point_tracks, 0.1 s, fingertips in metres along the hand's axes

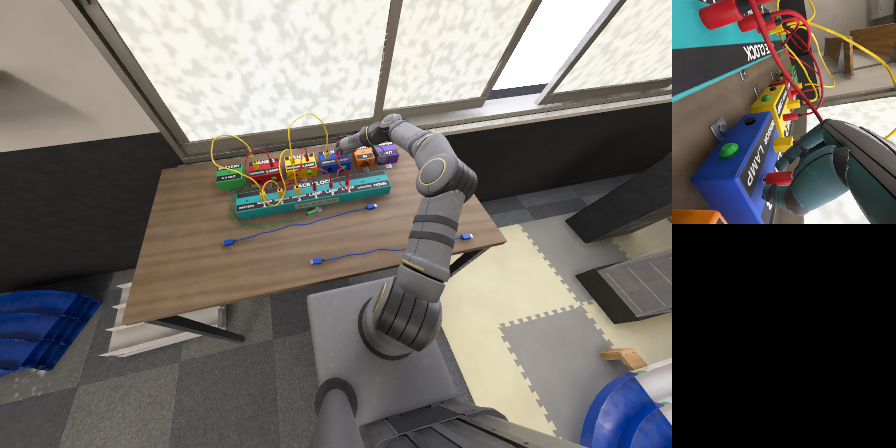R 22 -264 828, -26 4 97, -97 4 -26, 9, tips 11 24 104, 13 56 105, 5 36 61. Base. Camera 625, 0 -53 -85
0: (351.5, 138.6, 0.713)
1: (344.7, 151.8, 0.832)
2: (337.0, 151.5, 0.825)
3 thumb: (0.011, 0.024, 0.104)
4 index: (0.013, 0.056, 0.105)
5 middle: (0.005, 0.036, 0.061)
base: (0.000, 0.000, 0.000)

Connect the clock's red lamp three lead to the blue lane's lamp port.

0: (349.4, 135.7, 0.706)
1: (345.0, 149.4, 0.827)
2: (336.2, 149.9, 0.820)
3 thumb: (0.014, 0.021, 0.104)
4 index: (0.012, 0.057, 0.105)
5 middle: (0.005, 0.037, 0.064)
